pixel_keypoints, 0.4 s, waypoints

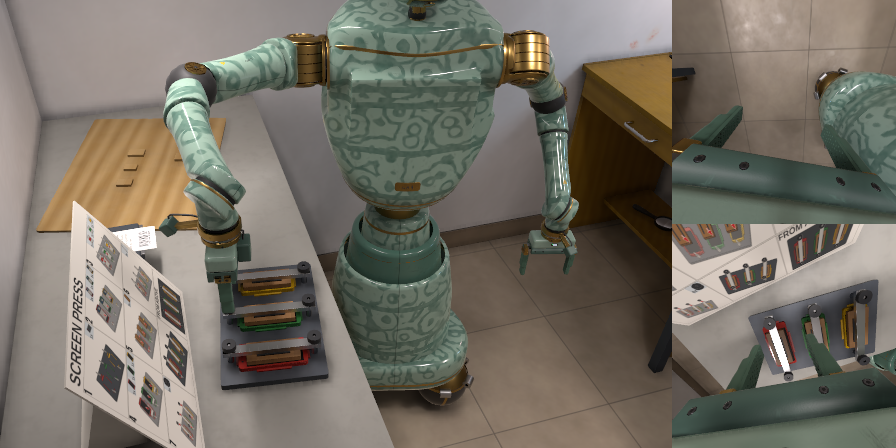R -183 115 1132, 0 79 61, -9 -61 79, 60. L 573 124 1821, 0 79 61, -100 1 -1, 110. Base. Camera 1744, 0 -79 -61

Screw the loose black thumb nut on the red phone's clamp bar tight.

R397471537413571540394532531 L714515500 B500500500
